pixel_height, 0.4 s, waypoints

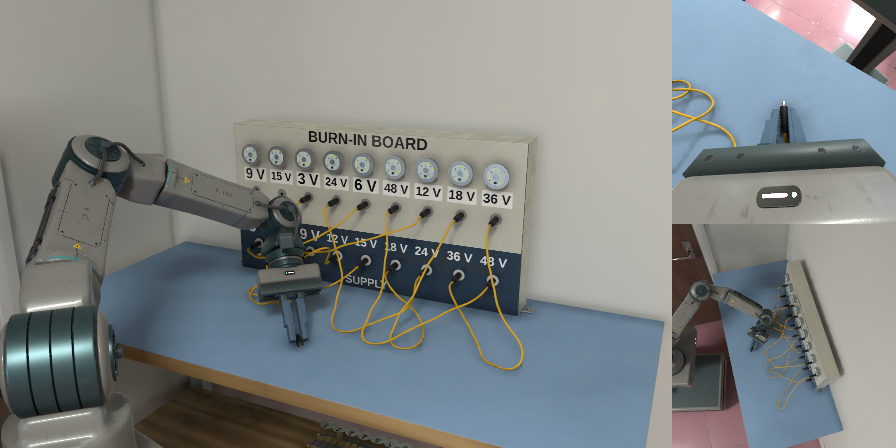R -76 530 1082, 17 76 -63, -96 0 -26, 11. Base. Camera 545, -1 29 96, 100 2 0

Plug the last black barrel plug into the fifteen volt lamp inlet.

R274289105502449501489 B500500500
